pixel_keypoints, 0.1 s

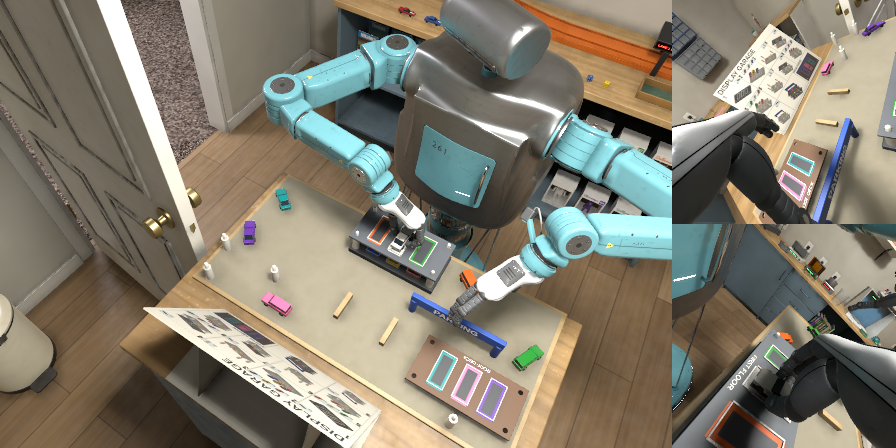R 161 28 1166, -2 59 81, 84 45 -30, 22, tips 16 27 124, 21 64 125, 4 64 125. L 288 155 960, -2 59 81, 90 -35 27, 96, tips 15 25 116, 21 -118 117, 4 -119 118. Base. Camera 1910, 2 -59 -81

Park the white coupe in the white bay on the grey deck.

R574471502562513500571521504t500507499i500495499m500498499 L663570500t500500500i500500500m500500500 B500500500
